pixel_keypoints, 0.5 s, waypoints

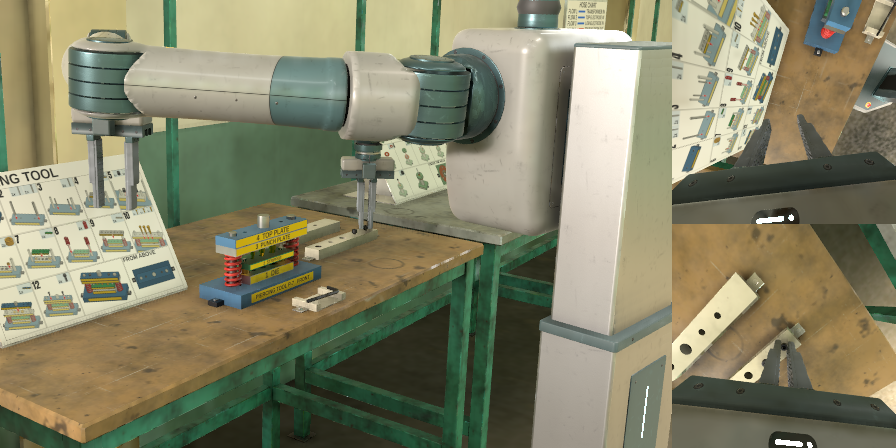R 74 -2 2206, -3 97 25, 100 1 8, 12. L -386 -40 1540, -2 97 25, 98 7 -17, 49. Base. Camera 579, 3 -97 -24

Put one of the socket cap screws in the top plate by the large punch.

R530397494525468494532468493 B500500500
